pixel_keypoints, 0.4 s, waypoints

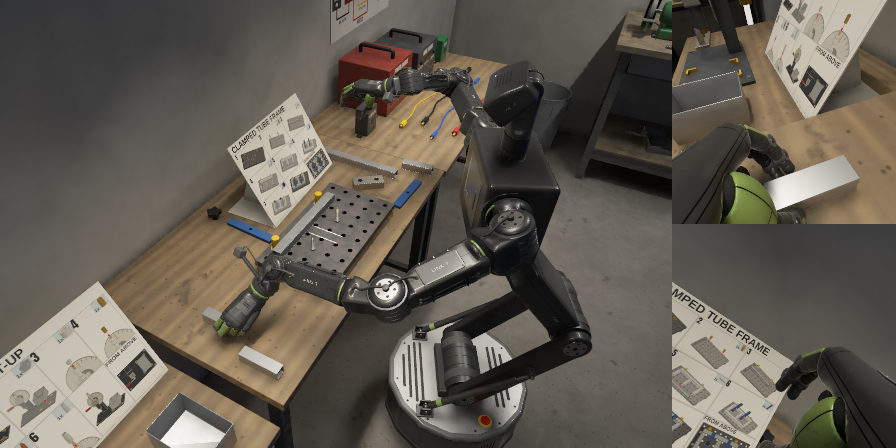R 52 -371 1596, -43 54 72, -77 -64 2, 50, tips 15 14 124, 24 80 126, 6 80 125, -10 40 66, -22 39 59. L -289 260 1302, -43 51 75, 49 -57 66, 32, tips 15 -23 124, 23 -71 125, 6 -68 126, -10 -40 66, -21 -39 59. Base. Camera 1892, 1 -76 -65

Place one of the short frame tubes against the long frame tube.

R533286500524339500506317500t500499499i500499500m500500500r500501499l500500499 L403619501396637499385655503t500500500i500508500m500503500r500500499l500500500
